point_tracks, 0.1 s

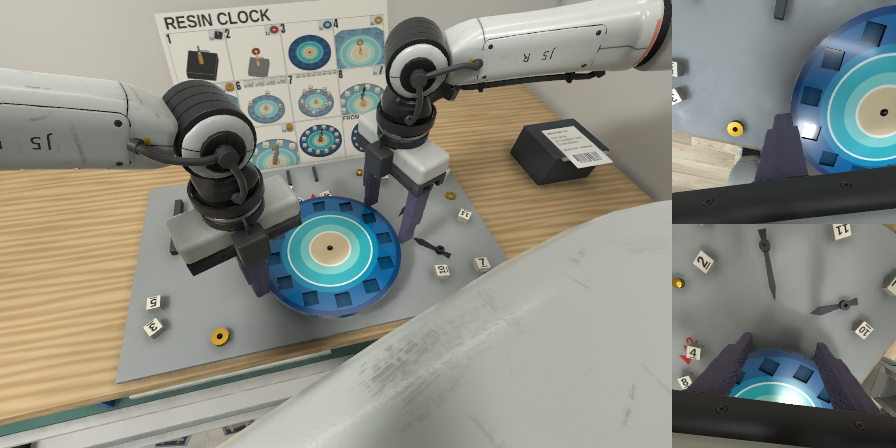R 86 -13 538, 2 60 80, 54 66 -52, 80. L -109 87 461, -2 63 78, 83 -42 36, 0. Base. Head -32 52. Camera 482, 0 -61 -79
0: (396.4, 160.4, 0.442)
1: (368.8, 196.4, 0.564)
2: (406.7, 235.6, 0.512)
10: (241.8, 233.2, 0.367)
11: (265.3, 280.5, 0.464)
12: (252.4, 287.3, 0.457)
base: (0.000, 0.000, 0.000)
head: (-0.557, 0.908)

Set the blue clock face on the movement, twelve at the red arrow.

0: (393.4, 167.8, 0.450)
1: (365.8, 202.2, 0.570)
2: (402.7, 241.4, 0.519)
10: (247.1, 238.6, 0.376)
11: (270.8, 282.4, 0.475)
12: (258.3, 289.2, 0.468)
